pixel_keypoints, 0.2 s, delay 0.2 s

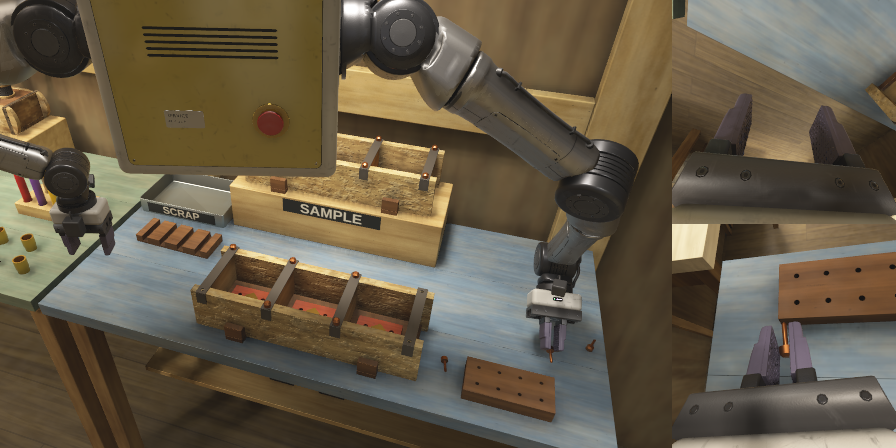R 431 240 1054, -16 94 -29, -98 -12 13, 14. L -502 43 1086, -2 80 60, 100 2 2, 61. Base. Camera 888, 2 -80 -60

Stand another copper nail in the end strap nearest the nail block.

R683581435687672479677672474 L241458500276530500237529500 B500500500
